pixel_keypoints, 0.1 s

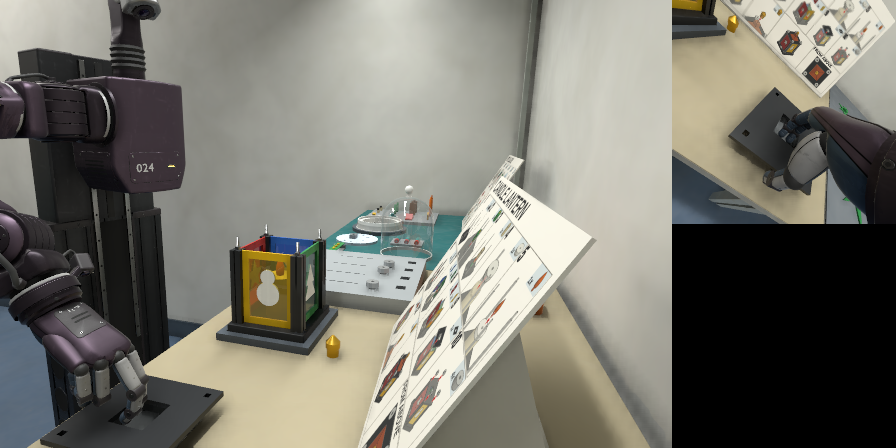R -251 196 467, -2 98 20, 95 8 -29, 49, tips 12 8 104, 20 70 105, 5 70 105, -8 34 55, -19 34 49. Base. Camera 287, 2 -98 -20

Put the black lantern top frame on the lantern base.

R262611500250756498296773502t500506500i500495500m500495500r500500500l501499501 B500500500
